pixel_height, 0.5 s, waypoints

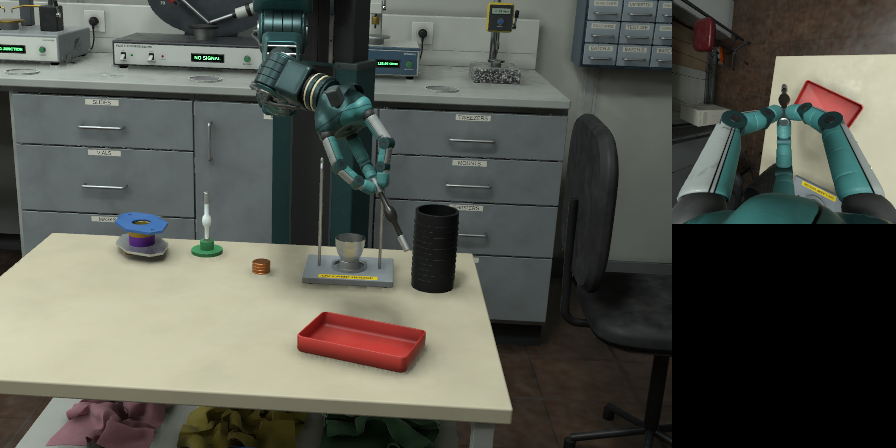R 69 334 1280, 45 77 -45, -71 61 35, 5, tips 0 -11 151, 9 5 152, -10 6 152. Base. Camera 602, 1 30 95, 100 -3 0

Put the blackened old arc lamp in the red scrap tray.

R371256151500500500519t500524484i470483474m530482474 B500500500
